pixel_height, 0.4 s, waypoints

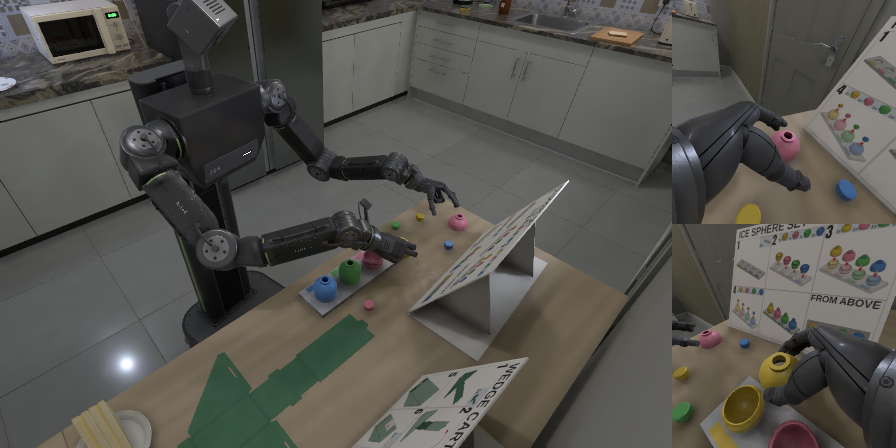R 176 713 752, 36 71 61, 86 0 -51, 51, tips 13 8 105, 20 70 106, 5 73 105, -8 35 47, -18 35 43. L 339 728 939, 39 59 -71, -88 0 -48, 75, tips 13 5 104, 20 -81 107, 5 -84 105, -9 -34 55, -18 -32 50. Base. Camera 796, 0 65 76, 100 0 0

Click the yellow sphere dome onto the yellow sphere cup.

R396238082500495501485t502520497i499493499m500488498r500501499l501499501 L444207069500500500501t500500500i501497499m500500500r500500499l500500500 B500500500
